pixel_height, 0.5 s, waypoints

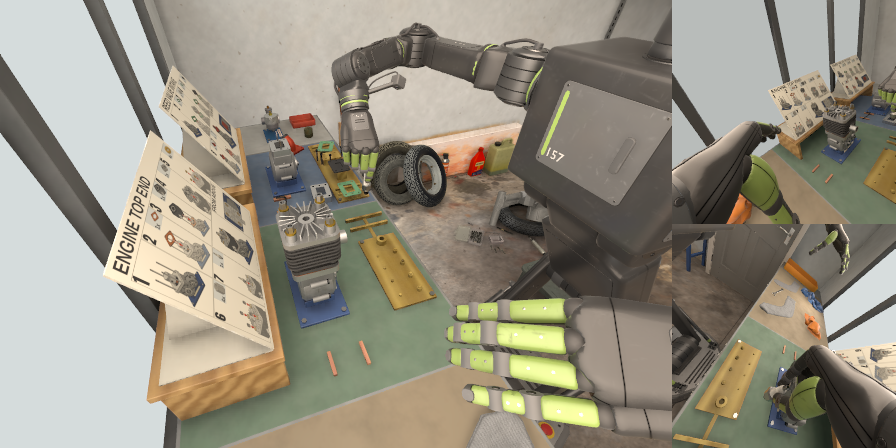R 52 382 617, 0 100 0, 13 0 -99, 0, tips 15 36 124, 16 57 125, 7 45 63, -10 43 56, -22 41 51. L 163 265 146, -19 86 47, 96 27 -10, 96, tips 7 30 114, 22 -117 119, 4 -118 124, -14 -119 117, -38 -123 85. Base. Camera 623, -3 65 76, 100 4 0

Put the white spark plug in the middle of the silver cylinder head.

R342154324500488499501t502515495i502485494m500500500r500500500l500500500 L534338359t501500500i500500500r500500499l500499500 B500500500
